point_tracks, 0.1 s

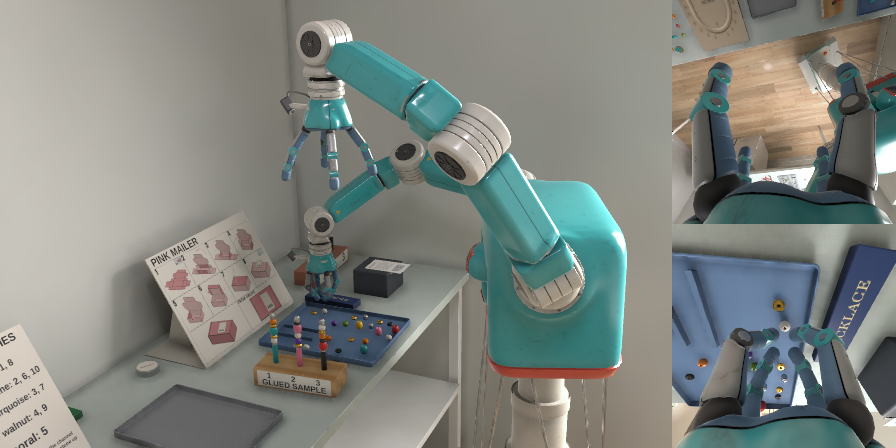R -35 195 2079, 5 95 31, 92 -16 36, 19, tips 0 -17 123, 17 0 123, 0 16 123, -16 0 123. L -11 -88 1275, 3 95 32, -11 -31 94, 126, tips 0 73 123, 73 0 123, 0 -73 123, -73 0 123. Base. Camera 1713, -4 -95 -31
0: (319.7, 253.1, 2.042)
1: (315.5, 295.6, 2.072)
2: (328.8, 292.7, 2.086)
3: (0.000, -0.017, 0.123)
4: (0.017, 0.000, 0.123)
5: (0.000, 0.016, 0.123)
6: (-0.016, 0.000, 0.123)
10: (325.8, 99.7, 1.237)
11: (324.1, 160.8, 1.344)
12: (333.3, 182.3, 1.206)
13: (0.000, 0.073, 0.123)
14: (0.073, 0.000, 0.123)
15: (0.000, -0.073, 0.123)
16: (-0.073, 0.000, 0.123)
base: (0.000, 0.000, 0.000)

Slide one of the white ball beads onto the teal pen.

0: (319.7, 256.7, 2.045)
1: (315.5, 299.0, 2.075)
2: (328.8, 296.1, 2.089)
3: (0.000, -0.016, 0.123)
4: (0.017, 0.000, 0.122)
10: (325.7, 99.8, 1.237)
11: (324.0, 160.8, 1.344)
12: (333.2, 182.4, 1.206)
